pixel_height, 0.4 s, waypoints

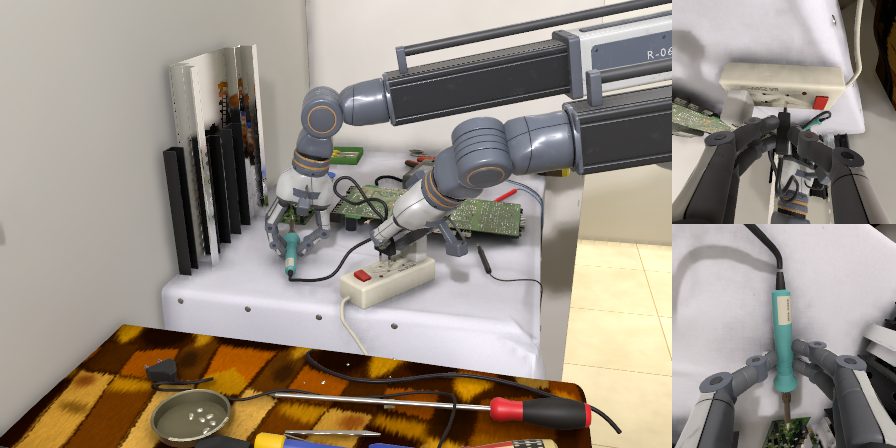R -89 465 1032, -25 96 12, -97 -24 -6, 13, tips 0 -15 144, 12 15 146, -12 16 146. L 66 400 901, -39 70 60, -81 4 -58, 7, tips 0 11 144, 12 -13 146, -12 -13 146. Camera 489, -1 38 92, 100 3 0

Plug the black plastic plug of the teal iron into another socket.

R291245024500500500487t500512495i500491497m500491497 L389244081500503500493t500468479i500527486m500526486
